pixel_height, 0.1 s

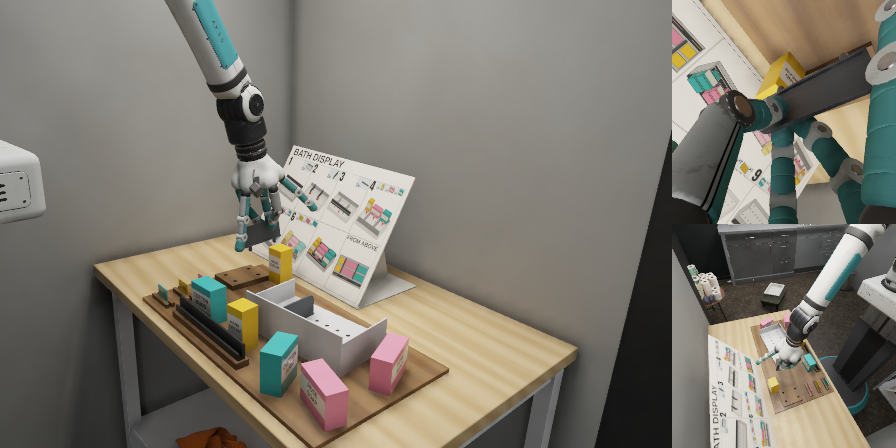R -125 353 1045, 19 97 16, -68 2 73, 1, tips 0 -8 146, 96 -31 143, 6 7 147, -6 6 148, -96 -31 142. Base. Camera 518, 1 32 95, 100 -4 0

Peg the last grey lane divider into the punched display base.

R280228167505498495499t500508496i504499497m494493495r507493494l500500500 B500500500
